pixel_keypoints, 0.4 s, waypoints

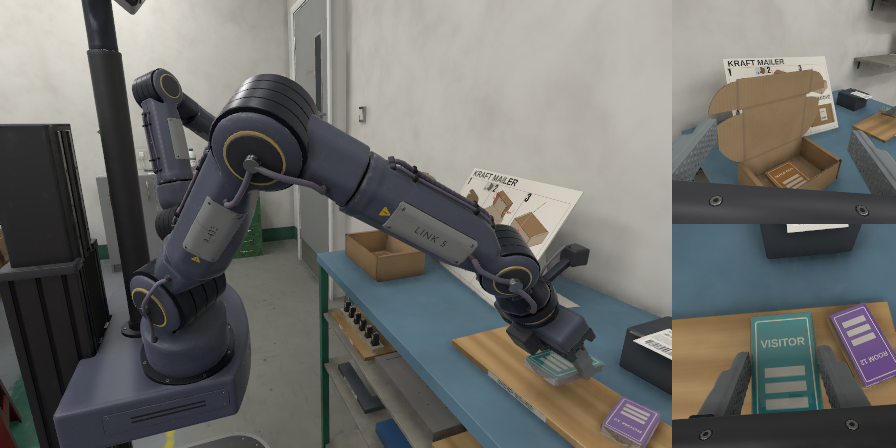R 336 194 554, 60 67 43, 36 24 -90, 55. L -98 -204 1145, 94 15 -31, -34 26 -90, 110. Base. Camera 406, 0 -96 -26

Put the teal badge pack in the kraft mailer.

R627530711644585677671607712 L432393500 B500500500
